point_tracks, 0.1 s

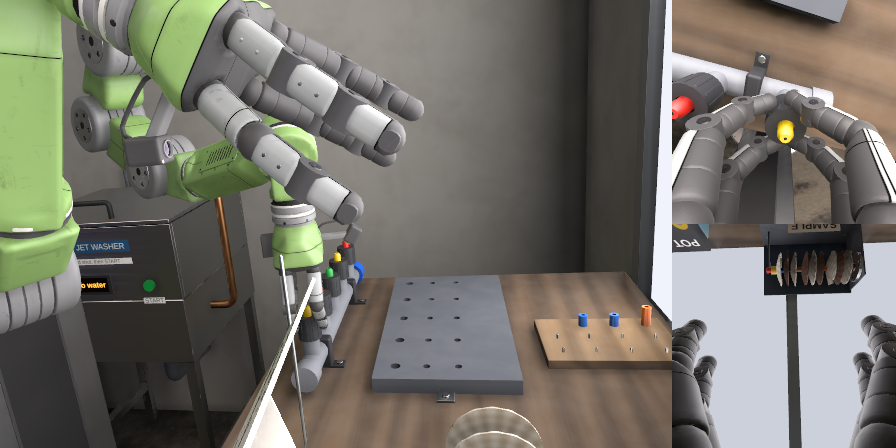R 23 -46 315, 86 51 -3, 20 -27 94, 126, tips 18 -74 147, 18 74 147, -18 74 147, -18 -74 147. L -42 139 797, 10 96 27, 4 26 -96, 5, tips 23 7 143, 18 -14 146, -18 -3 143, -18 10 144. Base. Camera 409, -10 -96 -26
0: (197.4, 36.5, 0.319)
1: (354.5, 165.0, 0.246)
2: (390.2, 128.0, 0.383)
3: (0.018, -0.074, 0.147)
4: (0.018, 0.074, 0.147)
5: (-0.018, 0.074, 0.147)
6: (-0.018, -0.074, 0.147)
10: (296.0, 240.5, 0.765)
11: (305.5, 323.4, 0.785)
12: (305.7, 316.0, 0.809)
13: (0.023, 0.007, 0.143)
14: (0.018, -0.014, 0.146)
15: (-0.018, -0.003, 0.143)
16: (-0.018, 0.010, 0.144)
base: (0.000, 0.000, 0.000)

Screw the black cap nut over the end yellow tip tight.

0: (199.5, 37.9, 0.319)
1: (356.9, 167.3, 0.246)
2: (391.8, 129.3, 0.384)
10: (297.4, 239.1, 0.764)
11: (304.4, 321.8, 0.786)
12: (309.6, 315.6, 0.805)
13: (0.018, 0.004, 0.142)
14: (0.018, 0.002, 0.139)
15: (-0.018, 0.002, 0.140)
16: (-0.018, -0.001, 0.140)
